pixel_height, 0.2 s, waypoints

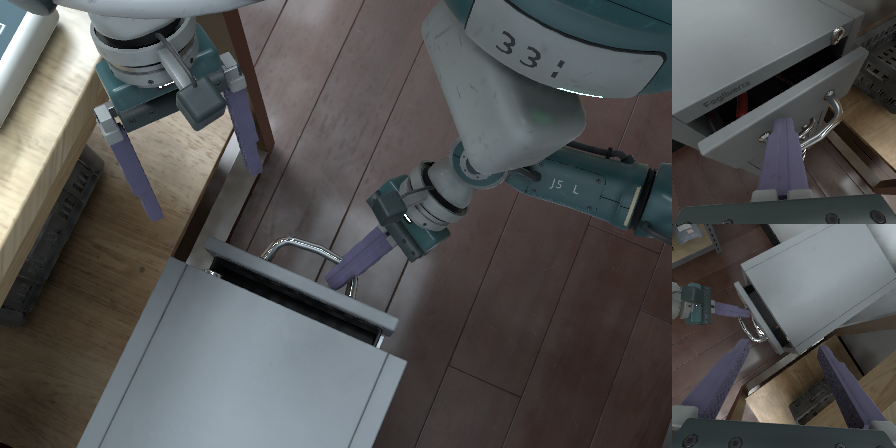R -119 655 171, 10 90 -43, -88 -12 -46, 80. L -6 901 124, -62 64 -44, -58 0 82, 0. Camera 965, -1 98 20, 100 1 0

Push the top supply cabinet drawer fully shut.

R200181310 L327301065499500500501
